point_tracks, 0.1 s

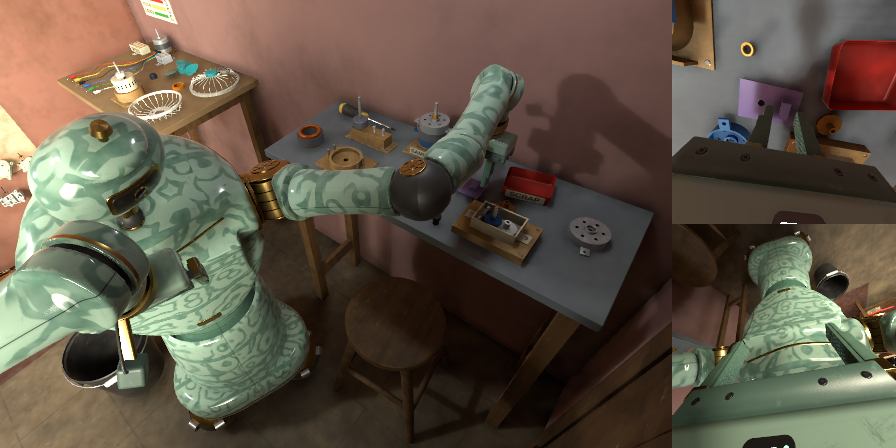R -240 99 498, -17 27 95, -87 42 -28, 110. L 318 -106 835, 10 68 73, 75 43 -51, 30. Base. Camera 610, -10 -68 -73
0: (125.1, 286.9, 0.385)
1: (203.9, 274.3, 0.516)
2: (107.8, 319.8, 0.480)
10: (486.0, 130.6, 0.748)
11: (485.9, 180.4, 0.823)
12: (465.3, 172.3, 0.848)
base: (0.000, 0.000, 0.000)

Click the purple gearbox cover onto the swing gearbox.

0: (125.3, 287.1, 0.385)
1: (204.1, 274.4, 0.516)
2: (107.9, 319.9, 0.480)
10: (485.1, 135.6, 0.756)
11: (485.1, 184.5, 0.831)
12: (464.8, 176.3, 0.856)
